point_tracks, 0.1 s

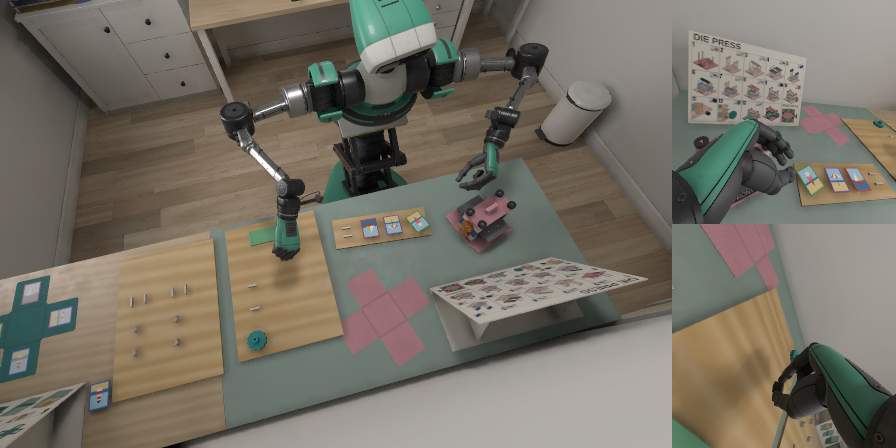R -168 93 992, -47 56 68, 37 83 -42, 5, tips 16 33 124, 16 60 126, 6 45 63, -10 42 56, -22 41 51. L 390 -128 985, -70 52 49, -33 -85 42, 8, tips 15 -33 124, 24 -57 125, 7 -55 125, -10 -40 66, -21 -39 60. Base. Camera 1021, -4 -43 -90
0: (295.9, 232.2, 0.910)
1: (279.7, 249.5, 0.998)
2: (282.1, 256.5, 0.987)
3: (0.016, 0.033, 0.124)
4: (0.016, 0.060, 0.126)
5: (0.006, 0.045, 0.063)
6: (-0.010, 0.042, 0.056)
7: (-0.022, 0.041, 0.051)
10: (498.5, 157.2, 0.926)
11: (459.2, 177.7, 0.991)
12: (463.8, 185.0, 0.979)
13: (0.015, -0.033, 0.124)
14: (0.024, -0.057, 0.125)
15: (0.007, -0.055, 0.125)
16: (-0.010, -0.040, 0.066)
17: (-0.021, -0.039, 0.060)
base: (0.000, 0.000, 0.000)

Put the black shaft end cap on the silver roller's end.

0: (289.2, 230.2, 0.892)
1: (279.3, 247.8, 0.989)
2: (281.1, 253.5, 0.980)
3: (0.016, 0.042, 0.122)
4: (0.017, 0.051, 0.123)
6: (-0.010, 0.044, 0.055)
7: (-0.021, 0.041, 0.051)
10: (497.2, 156.9, 0.930)
11: (457.9, 177.7, 0.986)
12: (461.3, 183.1, 0.977)
13: (0.015, -0.036, 0.124)
14: (0.024, -0.052, 0.125)
15: (0.007, -0.050, 0.125)
16: (-0.011, -0.040, 0.066)
17: (-0.021, -0.039, 0.059)
